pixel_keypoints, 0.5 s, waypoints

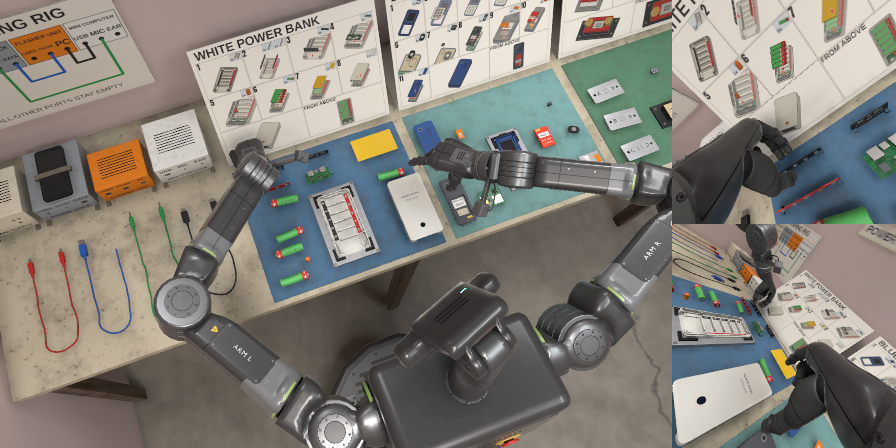R 213 -110 1286, -21 20 96, -84 -54 -7, 60, tips 15 -4 125, 15 98 126, 6 44 74, -10 40 66, -21 39 60. L -178 -131 1363, 1 33 94, 34 89 -32, 23, tips 15 -27 125, 23 -67 126, 6 -65 126, -10 -40 67, -21 -39 59. Base. Camera 1279, -1 -33 -94

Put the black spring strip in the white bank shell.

R616400500607439500580412500t499499499i500500499m500500500r500500500l500500501 L418386514427428514424414511t501487497i500508498m500508498r500500498l499500500 B500500500
